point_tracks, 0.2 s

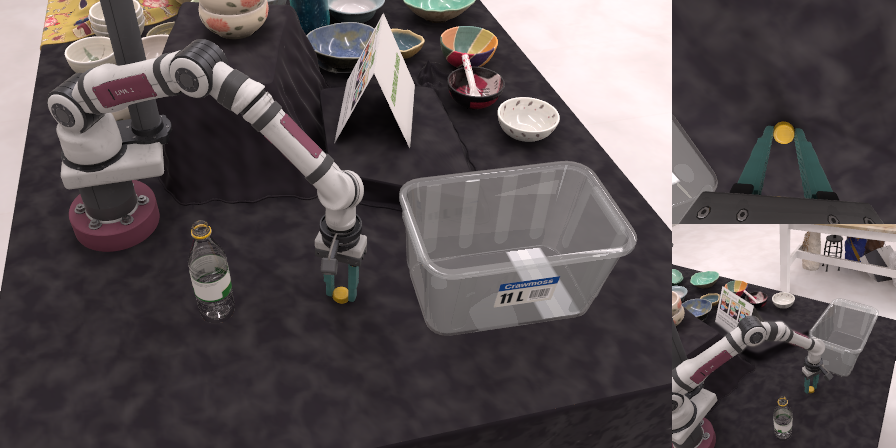R 10 122 1243, 1 72 69, -95 -22 24, 31. Camera 966, -1 -72 -69
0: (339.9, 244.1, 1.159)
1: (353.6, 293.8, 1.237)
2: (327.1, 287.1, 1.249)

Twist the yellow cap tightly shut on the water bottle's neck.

0: (339.9, 237.0, 1.147)
1: (345.5, 285.5, 1.228)
2: (334.9, 282.9, 1.233)
